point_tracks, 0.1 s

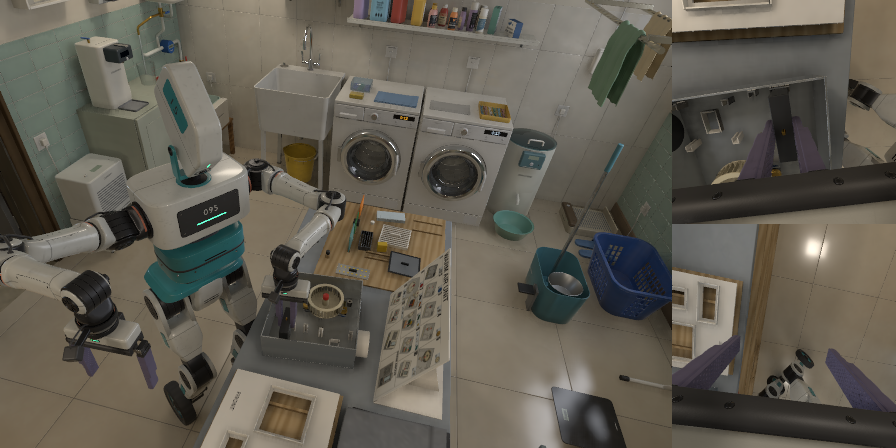R -460 325 895, -7 79 61, -98 -16 10, 128. L -148 293 1250, -6 79 61, -99 -12 6, 25. Base. Camera 1105, 7 -79 -61
0: (106.3, 339.3, 0.822)
1: (153.5, 380.6, 0.888)
2: (89.3, 367.2, 0.902)
10: (285.2, 293.4, 1.176)
11: (278.3, 319.7, 1.251)
12: (293.2, 321.7, 1.248)
base: (0.000, 0.000, 0.000)

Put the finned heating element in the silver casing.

0: (106.3, 339.2, 0.822)
1: (153.4, 380.5, 0.888)
2: (89.2, 367.1, 0.902)
10: (285.6, 293.8, 1.178)
11: (282.8, 320.6, 1.252)
12: (289.3, 321.5, 1.251)
